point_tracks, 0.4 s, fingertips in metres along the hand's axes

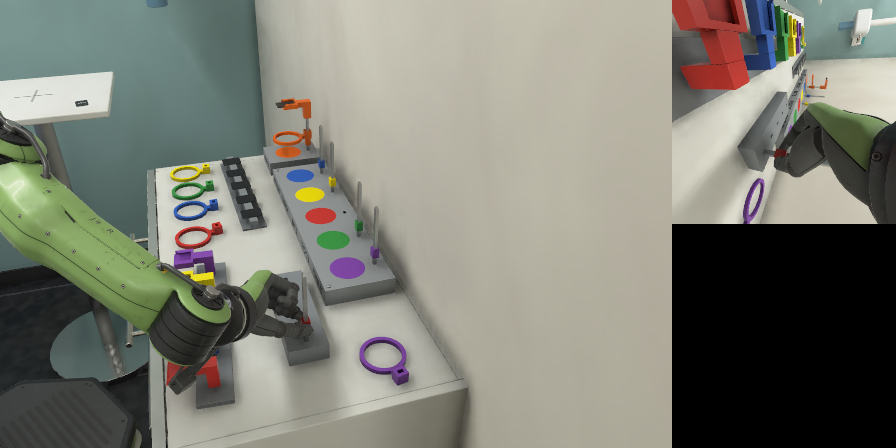R -47 139 783, 75 39 53, -29 -52 80, 1, tips 15 35 124, 16 59 125, 7 43 72, -10 40 63. Base. Camera 602, 0 -84 -54
0: (228.3, 294.0, 0.719)
1: (303.1, 326.8, 0.774)
2: (299.4, 316.6, 0.792)
3 thumb: (0.015, 0.035, 0.124)
4 index: (0.016, 0.059, 0.125)
5 middle: (0.007, 0.043, 0.072)
6 ring: (-0.010, 0.040, 0.063)
base: (0.000, 0.000, 0.000)

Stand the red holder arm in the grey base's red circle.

0: (227.7, 288.6, 0.714)
1: (302.9, 321.6, 0.770)
2: (299.3, 312.1, 0.786)
3 thumb: (0.016, 0.043, 0.122)
4 index: (0.017, 0.051, 0.123)
5 middle: (0.007, 0.043, 0.067)
6 ring: (-0.010, 0.040, 0.060)
